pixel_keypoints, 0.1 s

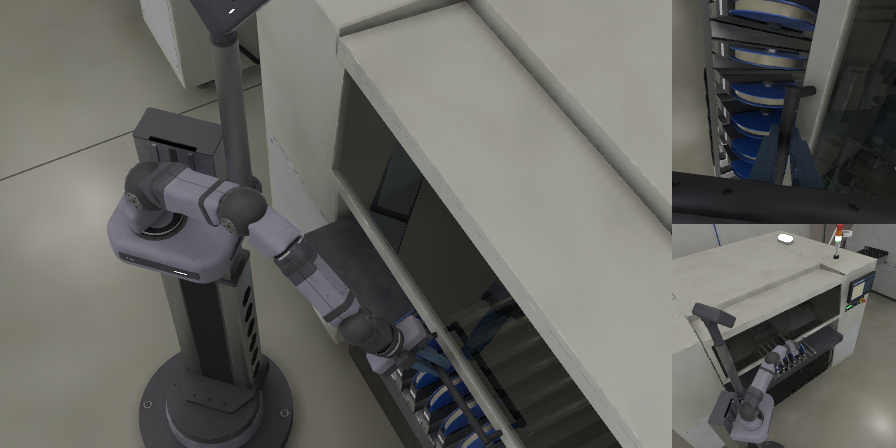R 214 295 2021, 64 37 68, 70 -66 -29, 16. Camera 2848, 0 -58 -81

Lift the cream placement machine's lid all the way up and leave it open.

R548685473583711472589702473
